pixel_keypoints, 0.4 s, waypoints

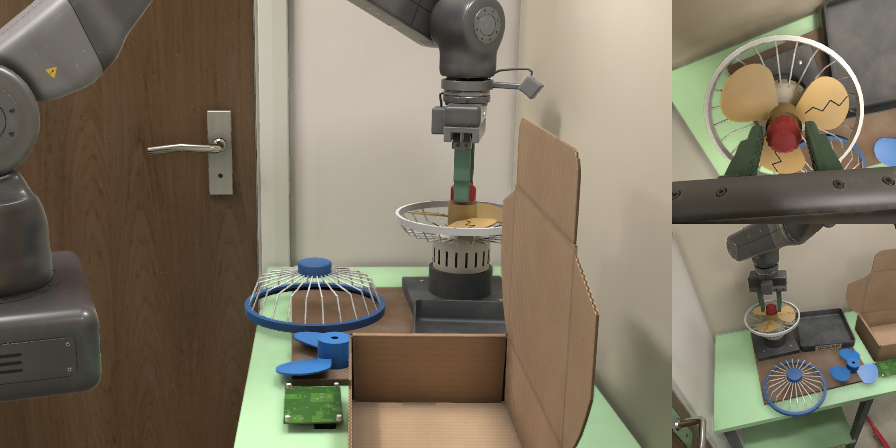R 176 -48 1268, 0 97 23, -23 22 -95, 43. Camera 416, 0 -97 -23

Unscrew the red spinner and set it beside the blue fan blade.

R628318500645444487606450513
